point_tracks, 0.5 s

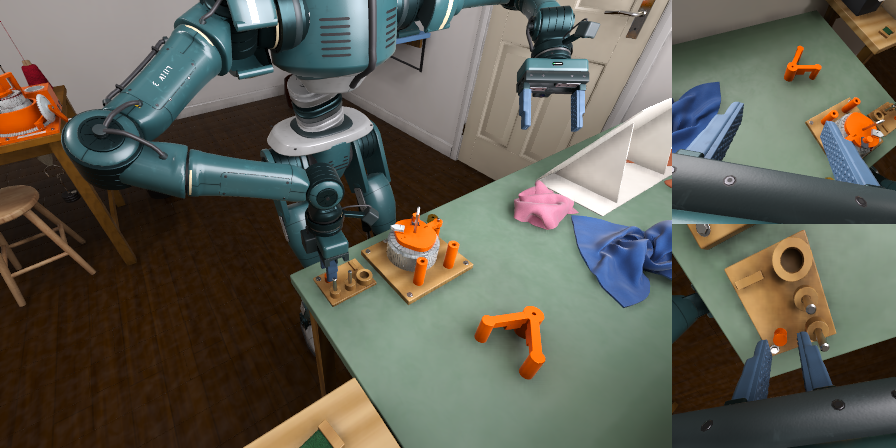R -15 93 690, 3 74 67, 36 61 -70, 27. L 409 -193 636, -10 98 -15, -99 -8 13, 79. Base. Camera 570, -3 -76 -65
0: (324.4, 224.9, 0.610)
1: (323.7, 260.1, 0.706)
2: (331.7, 276.3, 0.673)
10: (550.2, 64.3, 0.655)
11: (522.5, 120.8, 0.643)
12: (578.2, 122.9, 0.630)
base: (0.000, 0.000, 0.000)

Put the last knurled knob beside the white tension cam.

0: (323.3, 228.1, 0.621)
1: (323.1, 263.4, 0.716)
2: (330.4, 278.3, 0.684)
10: (550.2, 64.3, 0.655)
11: (522.5, 120.8, 0.643)
12: (578.3, 122.8, 0.630)
